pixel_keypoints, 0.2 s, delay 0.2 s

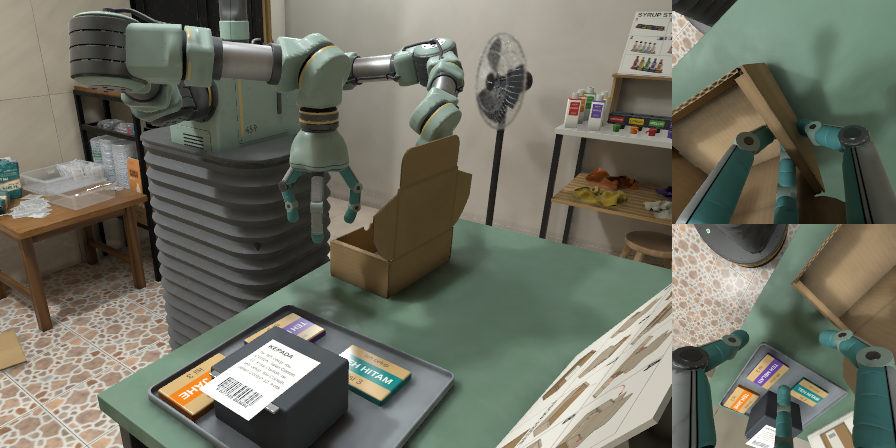R -26 -6 839, 0 93 38, 85 20 -49, 89, tips 0 -53 147, 45 26 147, -46 26 147. L 176 29 1037, -3 93 36, 66 -25 71, 7, tips 0 23 144, 6 3 147, -4 3 147. Base. Camera 454, 1 -93 -38

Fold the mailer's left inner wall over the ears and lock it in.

R472390481449487492501515472i500500500m500500500 L581440479582523487570534471t500485493i470511477m530511476 B500500500
